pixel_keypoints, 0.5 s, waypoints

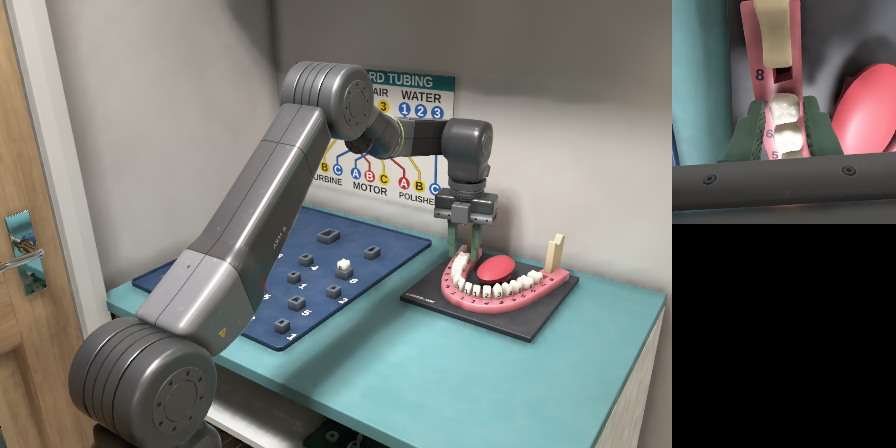R 249 54 1214, 4 92 40, 90 14 -42, 32. Base. Camera 595, -4 -92 -40

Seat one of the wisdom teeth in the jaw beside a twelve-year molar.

R600423487583511482615511493 B500500500
